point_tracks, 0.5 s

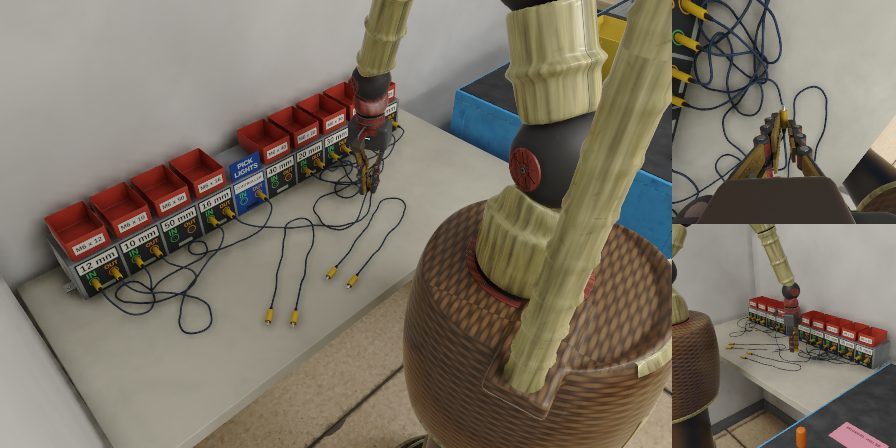R 80 -96 1298, 3 73 68, 94 21 -26, 11. Base. Camera 883, -2 -74 -68
0: (368.8, 142.3, 1.217)
1: (362.0, 182.3, 1.302)
2: (374.1, 184.7, 1.294)
base: (0.000, 0.000, 0.000)

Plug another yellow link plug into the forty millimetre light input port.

0: (304.9, 145.4, 1.217)
1: (303.5, 187.7, 1.295)
2: (311.2, 185.5, 1.301)
